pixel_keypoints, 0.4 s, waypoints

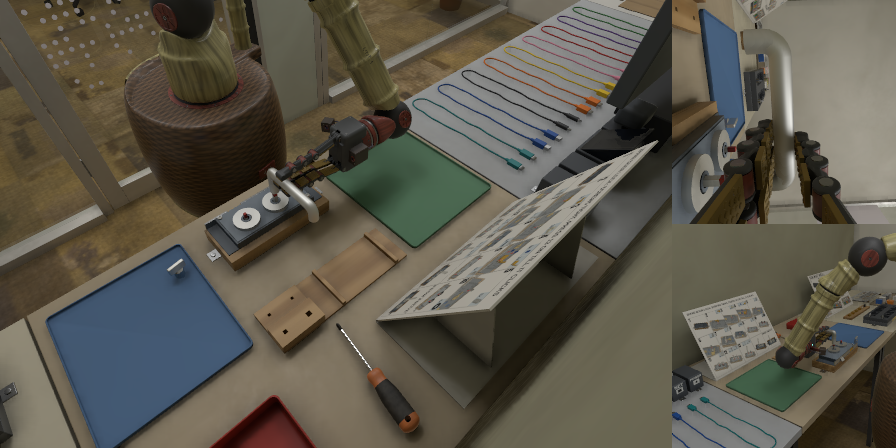R -89 -84 746, -76 51 -42, 0 -64 -77, 18. Base. Camera 1479, -1 -63 -77

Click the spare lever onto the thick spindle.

R498391499450442495448425504 B500500500
